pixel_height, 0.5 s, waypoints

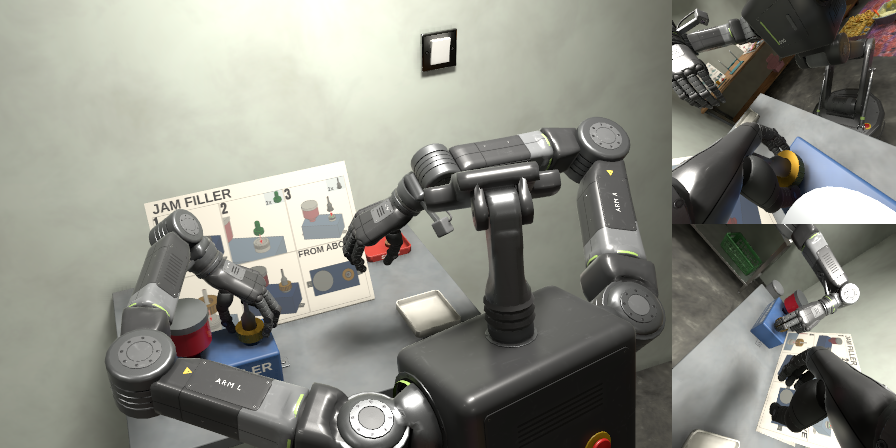R 17 761 1088, -6 96 29, -98 0 -21, 32, tips 15 23 124, 21 71 126, 4 71 125, -13 71 122, -28 73 109. L -220 845 1022, 0 100 0, -100 0 9, 49, tips 14 -14 124, 24 -78 126, 6 -79 126, -10 -43 56, -22 -42 51. Base. Camera 955, -4 53 85, 100 7 0

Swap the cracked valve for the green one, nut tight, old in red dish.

R373261194500500500501t500500500m500501500r500500500l501500499 L248327110500379500509t501504500i500495500m500496500r500503507l500503505 B500500500
